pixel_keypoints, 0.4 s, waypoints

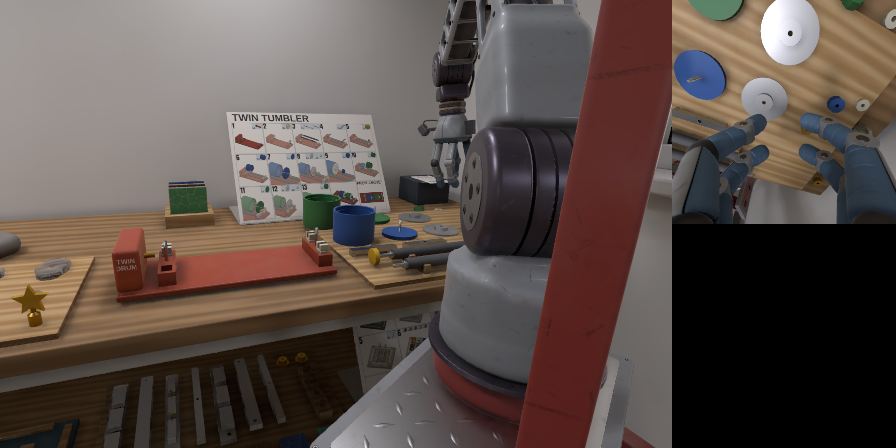R 278 -103 950, 7 98 18, 69 -18 70, 34, tips 18 -25 147, 18 25 147, -18 24 146, -18 -25 146. Base. Camera 290, 3 -96 -28

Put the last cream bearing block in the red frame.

R662383558654457558668454552t500500500i500501500m500500500r500500500
